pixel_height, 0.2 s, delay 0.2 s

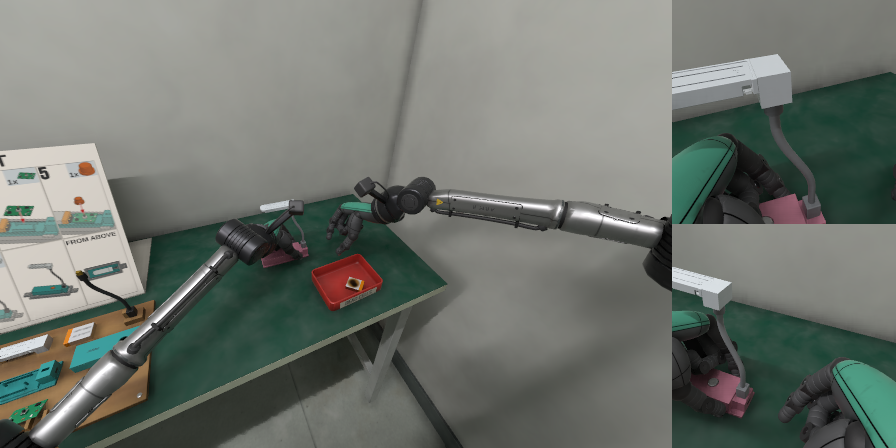R 17 385 443, -43 88 -19, -41 0 91, 25, tips 15 20 124, 16 74 126, 6 44 74, -10 41 66, -21 39 59. L -80 425 460, 47 84 27, 42 5 -90, 20, tips 15 -22 124, 15 -69 126, 6 -45 62, -10 -44 56, -22 -42 51. Base. Camera 446, 3 60 80, 100 -5 0

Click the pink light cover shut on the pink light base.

R334241061t500500500i500500500m500500499r500500500l500500500 L294248019500500500485t502476493i503523492m500500500r500500500l500500500
